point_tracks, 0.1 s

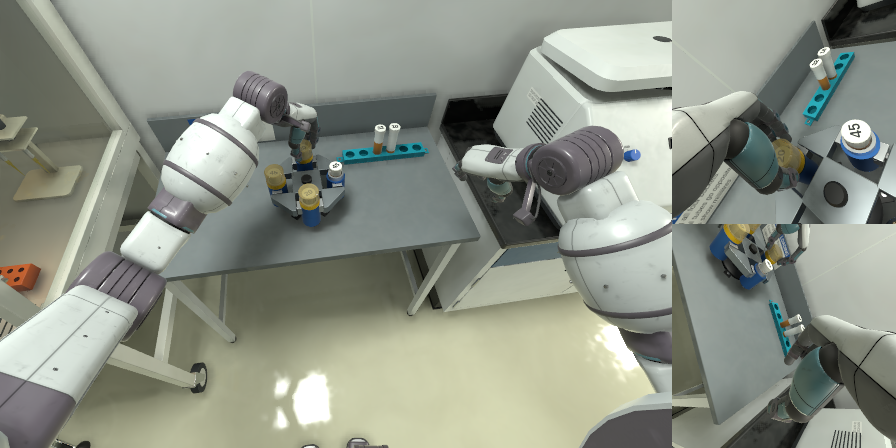R 327 -88 706, 31 27 91, -69 -60 40, 42, tips 21 16 153, 21 100 155, 8 55 93. L -90 -212 861, -3 55 83, -41 75 -51, 42, tips 22 -25 153, 34 -86 155, 8 -88 155. Base. Camera 1499, 0 -56 -83
0: (485.2, 161.1, 0.596)
1: (489.8, 192.2, 0.693)
2: (466.3, 177.4, 0.718)
3: (0.021, 0.016, 0.153)
4: (0.021, 0.100, 0.155)
5: (0.008, 0.055, 0.093)
10: (299.8, 110.4, 0.761)
11: (297.5, 154.3, 0.846)
12: (307.8, 140.5, 0.877)
13: (0.022, -0.025, 0.153)
14: (0.034, -0.086, 0.155)
15: (0.008, -0.088, 0.155)
base: (0.000, 0.000, 0.000)

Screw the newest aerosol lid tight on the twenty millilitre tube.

0: (485.0, 160.9, 0.597)
1: (489.8, 192.1, 0.694)
2: (466.1, 177.2, 0.719)
3: (0.022, 0.015, 0.153)
4: (0.021, 0.101, 0.155)
5: (0.008, 0.054, 0.092)
10: (297.8, 110.8, 0.764)
11: (295.4, 151.5, 0.855)
12: (308.4, 143.7, 0.872)
13: (0.022, -0.039, 0.151)
14: (0.033, -0.078, 0.153)
15: (0.008, -0.081, 0.153)
